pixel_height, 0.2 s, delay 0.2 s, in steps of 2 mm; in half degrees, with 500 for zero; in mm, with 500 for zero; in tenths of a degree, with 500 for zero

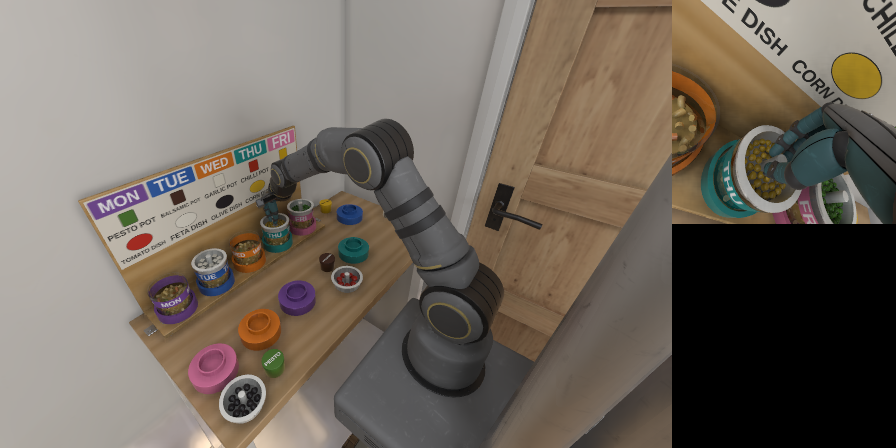R -191 502 736, 0 100 0, -58 0 81, 6, tips 13 29 104, 18 47 104, 2 48 105. Base. Camera 1486, -1 58 82, 100 2 0

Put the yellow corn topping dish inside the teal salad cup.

R272215497500500500512t500493500i500507500m500508500 B500500500
